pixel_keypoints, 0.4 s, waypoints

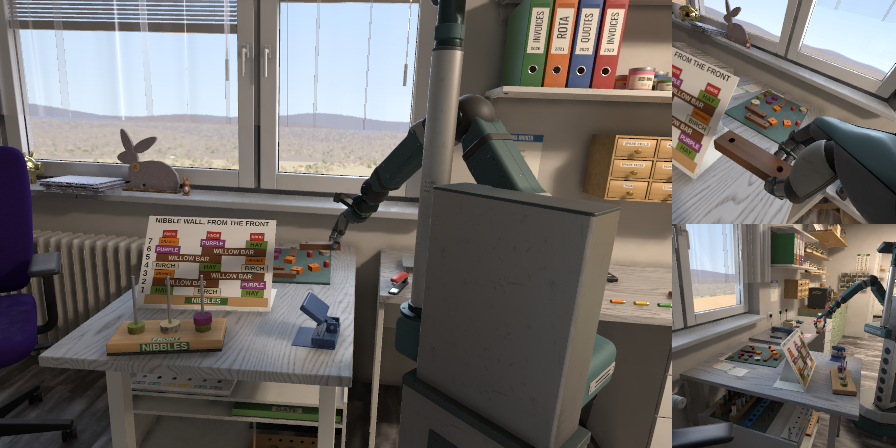R -5 58 1307, -43 88 18, -7 -23 97, 25, tips 16 25 124, 24 66 125, 7 65 125. Base. Camera 1341, 4 -97 -23

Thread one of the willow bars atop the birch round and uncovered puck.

R515475501498529506497525495t502518495i499490498m499493497 B451504401
